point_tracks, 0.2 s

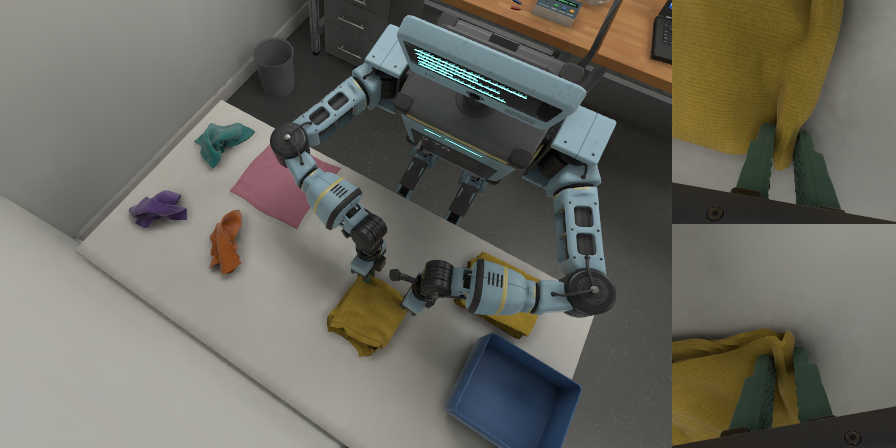R 95 151 1116, 7 63 77, 57 -66 49, 17. L 197 220 1086, -21 44 88, 55 -69 47, 17. Base. Camera 1898, 1 -41 -91
0: (367.8, 251.3, 1.023)
1: (364.4, 279.5, 1.107)
2: (371.1, 270.3, 1.125)
10: (421.9, 288.6, 0.981)
11: (407.7, 295.7, 1.095)
12: (401.7, 306.0, 1.077)
base: (0.000, 0.000, 0.000)

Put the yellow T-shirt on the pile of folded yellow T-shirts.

0: (366.7, 252.7, 1.024)
1: (364.0, 279.8, 1.109)
2: (369.4, 272.3, 1.124)
10: (421.3, 290.2, 0.982)
11: (406.6, 298.1, 1.094)
12: (401.7, 306.5, 1.080)
